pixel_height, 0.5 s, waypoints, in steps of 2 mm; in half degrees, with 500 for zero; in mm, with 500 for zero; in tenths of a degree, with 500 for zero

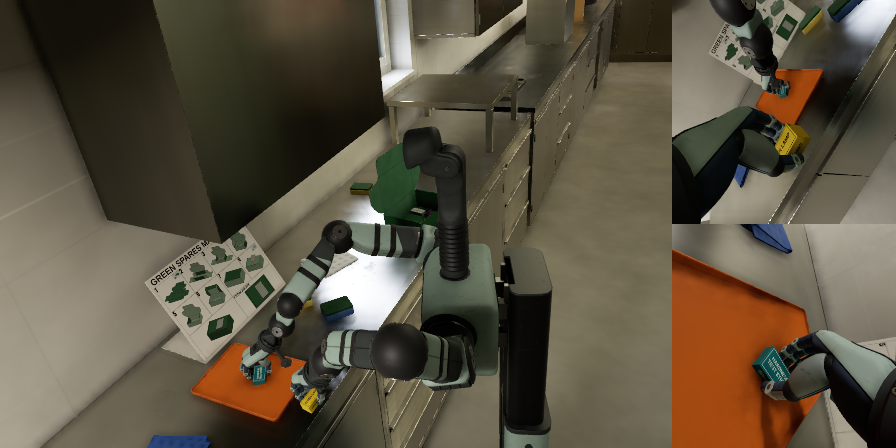R -365 1058 1112, -2 98 21, -99 0 -11, 33, tips 13 16 105, 18 61 106, 3 61 106, -10 60 102. L -183 944 899, 1 100 -1, 71 -1 -70, 23, tips 13 -21 104, 17 -58 105, 4 -57 106, -11 -56 102. Base. Camera 1975, -7 48 87, 99 14 0

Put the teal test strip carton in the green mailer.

R258373458500500500483t500519495i500490498m500494498r500498500 L313396516500500500485t499489497i500506499m500505498r500502500 B500500500
